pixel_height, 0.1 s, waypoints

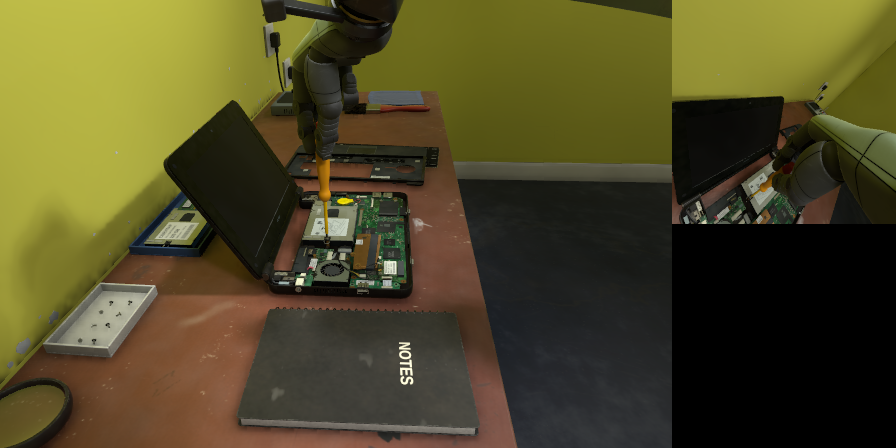R -25 198 566, -4 100 4, -33 -5 94, 4, tips 21 45 148, 31 67 150, 7 69 149, -14 52 67. Camera 359, -2 49 87, 100 4 0

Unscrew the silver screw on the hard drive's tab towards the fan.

R323144157500474500496t500516494i498491497m500493497r500500500
